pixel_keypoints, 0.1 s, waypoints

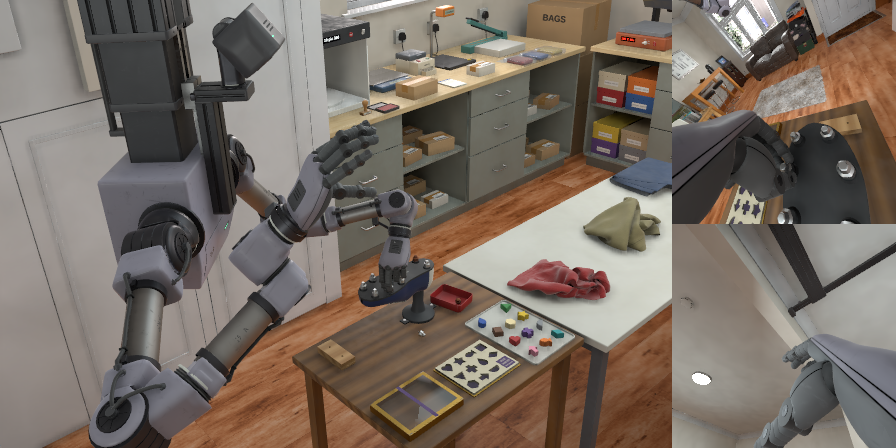R 48 -94 1050, 94 -27 19, -9 -76 -65, 96, tips 15 -12 123, 26 105 124, 5 106 125, -16 106 122, -40 102 103. L 149 170 1917, 7 89 46, 36 -45 82, 10, tips 15 -33 124, 21 -58 125, 5 -58 125, -12 -43 55, -28 -40 51. Base. Camera 1232, -7 -89 -46

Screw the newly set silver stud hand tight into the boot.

R456438500532451500528359500i500500500r500500500 L551534500553584502550595498t500501500i500499500m500499500r500501501l500500500 B500500500
